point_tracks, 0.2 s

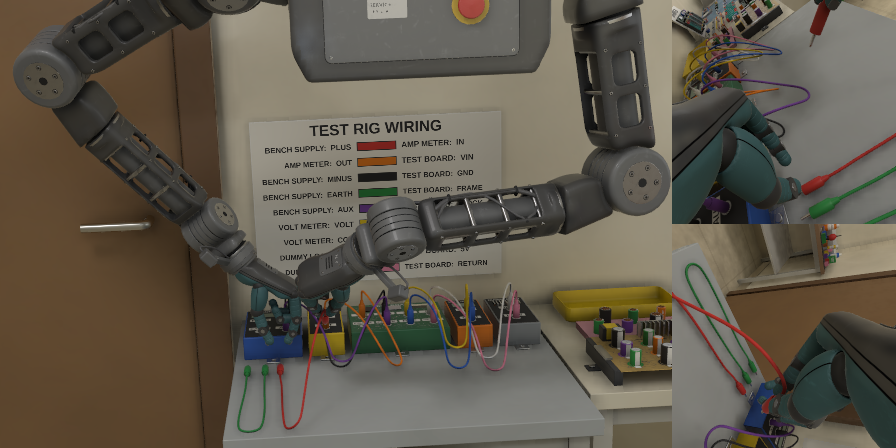R -19 134 1455, 0 56 83, -100 5 -3, 0, tips 15 37 125, 16 53 126, 7 45 64, -10 42 57. L -97 191 1592, 4 98 20, -100 5 -3, 6, tips 15 -32 124, 16 -62 125, 6 -44 74, -10 -40 66. Base. Camera 610, -4 -97 -23
0: (321.4, 269.6, 1.356)
1: (329.1, 309.4, 1.456)
2: (316.1, 310.0, 1.455)
3: (0.015, 0.037, 0.125)
4: (0.016, 0.053, 0.126)
5: (0.007, 0.045, 0.064)
6: (-0.010, 0.042, 0.057)
10: (273.9, 267.1, 1.568)
11: (270.1, 336.3, 1.592)
12: (285.7, 335.4, 1.592)
13: (0.015, -0.032, 0.124)
14: (0.016, -0.062, 0.125)
15: (0.006, -0.044, 0.074)
16: (-0.010, -0.040, 0.066)
base: (0.000, 0.000, 0.000)

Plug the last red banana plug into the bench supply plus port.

0: (322.3, 268.2, 1.356)
1: (330.3, 308.6, 1.456)
2: (317.4, 309.3, 1.455)
3: (0.016, 0.049, 0.122)
4: (0.018, 0.041, 0.123)
5: (0.007, 0.044, 0.064)
6: (-0.010, 0.041, 0.057)
10: (273.8, 270.6, 1.567)
11: (270.1, 339.1, 1.594)
12: (285.7, 338.3, 1.595)
14: (0.016, -0.063, 0.125)
15: (0.006, -0.044, 0.075)
16: (-0.010, -0.040, 0.065)
